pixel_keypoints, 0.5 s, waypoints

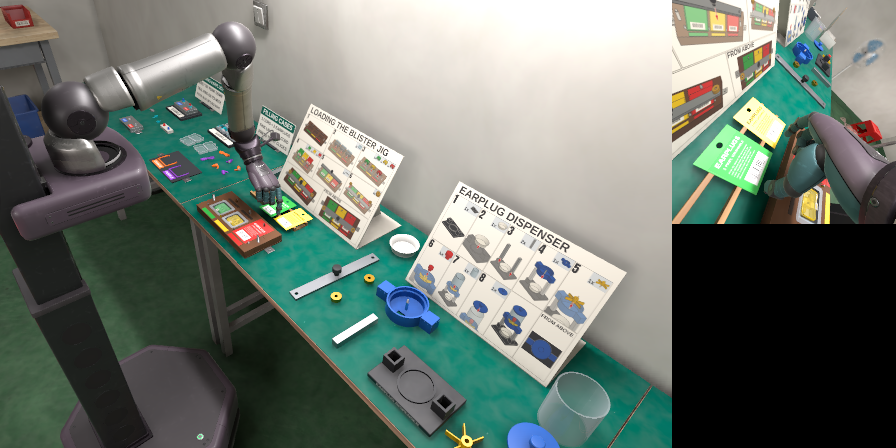R -205 -61 1398, -7 80 60, 67 49 -57, 52, tips 15 1 124, 15 92 125, 6 43 74, -9 40 66, -21 39 60. Base. Camera 1683, 5 -78 -62

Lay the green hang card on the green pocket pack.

R439406528434448528448463529t500499500i500500500m500500500r500500499l500500500 B500500500
